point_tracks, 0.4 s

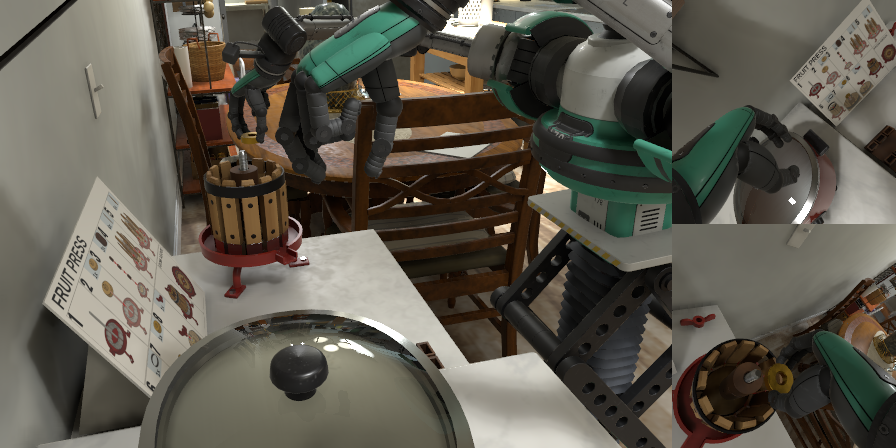R -164 -175 1115, 4 91 42, -70 -28 66, 37, tips 15 21 124, 24 72 125, 6 74 125, -10 43 56, -22 42 51. L 8 -54 506, 4 90 42, 100 -2 -5, 33, tips 15 -22 124, 23 -71 126, 6 -71 125, -10 -40 66, -22 -39 59. Base. Camera 591, -3 -91 -42
0: (244.2, 69.6, 1.065)
1: (259.6, 135.2, 1.096)
2: (242.0, 130.1, 1.134)
3: (0.015, 0.021, 0.124)
4: (0.024, 0.072, 0.125)
5: (0.006, 0.074, 0.125)
6: (-0.010, 0.043, 0.056)
7: (-0.022, 0.042, 0.051)
10: (338.9, 18.2, 0.455)
11: (374.1, 161.3, 0.505)
12: (313.5, 162.8, 0.508)
13: (0.015, -0.022, 0.124)
14: (0.023, -0.071, 0.126)
15: (0.006, -0.071, 0.125)
16: (-0.010, -0.040, 0.066)
17: (-0.022, -0.039, 0.059)
base: (0.000, 0.000, 0.000)

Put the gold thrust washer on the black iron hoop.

0: (239.4, 71.7, 1.059)
1: (252.3, 137.0, 1.095)
2: (239.3, 133.2, 1.123)
3: (0.016, 0.034, 0.122)
4: (0.024, 0.067, 0.124)
5: (0.006, 0.068, 0.124)
10: (338.1, 18.3, 0.455)
11: (373.6, 161.5, 0.505)
12: (312.7, 163.1, 0.507)
13: (0.015, -0.023, 0.124)
16: (-0.010, -0.040, 0.065)
